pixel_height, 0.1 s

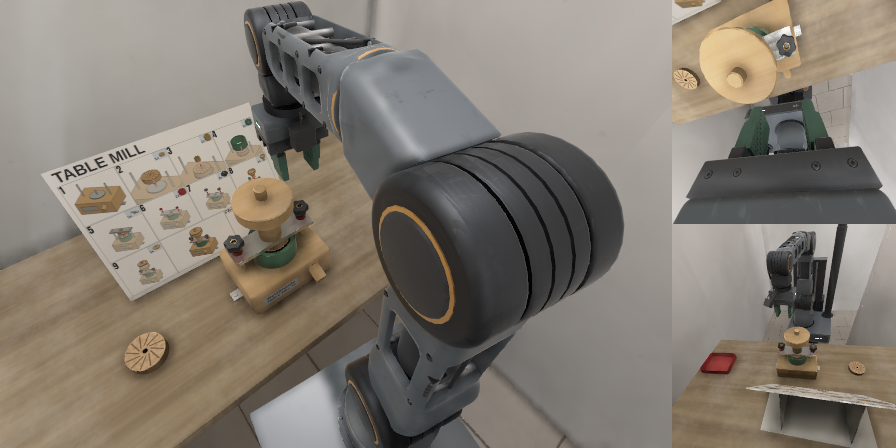R -65 343 422, 0 100 1, 86 -1 51, 42. Base. Camera 662, 0 76 65, 100 0 0

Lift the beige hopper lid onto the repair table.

R295162319 B514500538
